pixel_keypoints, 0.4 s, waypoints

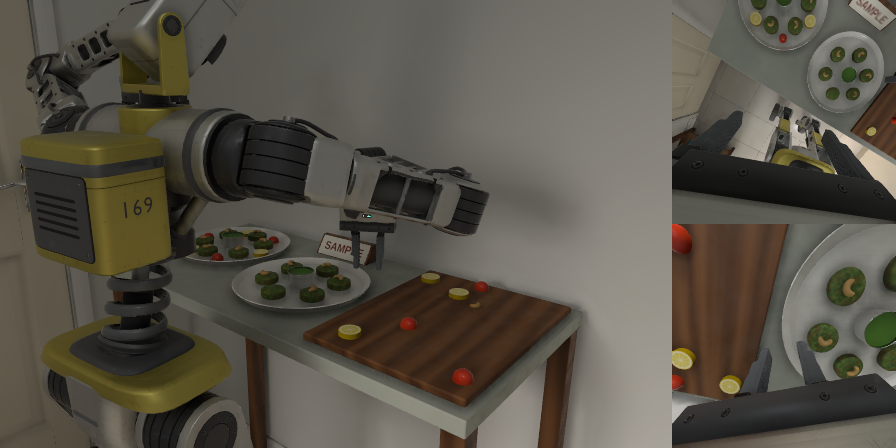R 66 80 1162, 0 96 27, -98 -5 20, 36. L -338 -167 1085, 6 92 40, 92 10 -37, 110. Base. Camera 462, 0 -96 -27

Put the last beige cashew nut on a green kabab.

R610486437621572449594577428 L314276500 B500500500
